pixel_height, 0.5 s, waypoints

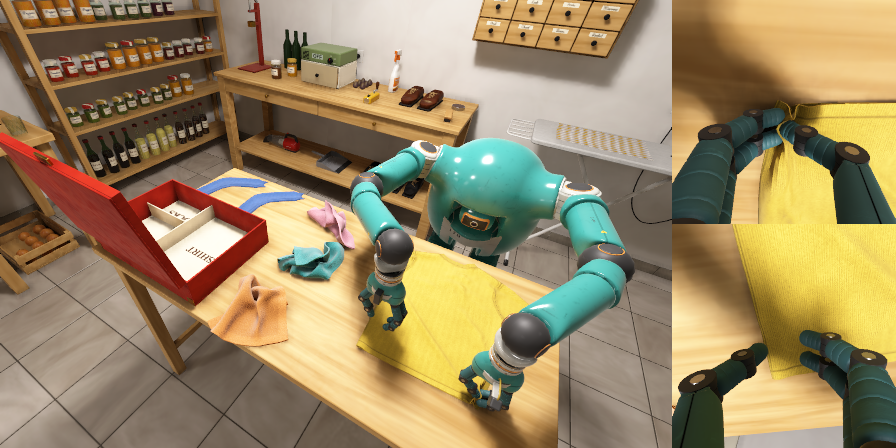R 140 656 455, 2 100 0, 83 -1 -56, 30, tips 0 -24 145, 12 23 147, -12 23 147. L 342 700 296, 0 100 0, -86 0 51, 0, tips 0 4 141, 12 -7 143, -12 -8 143. Base. Camera 714, 3 63 78, 100 -5 0

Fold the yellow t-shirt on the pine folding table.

R393310063500500500496t500501500i500499500m500499500 L477395012500500502500t500485492i500514494m500515494 B500500500
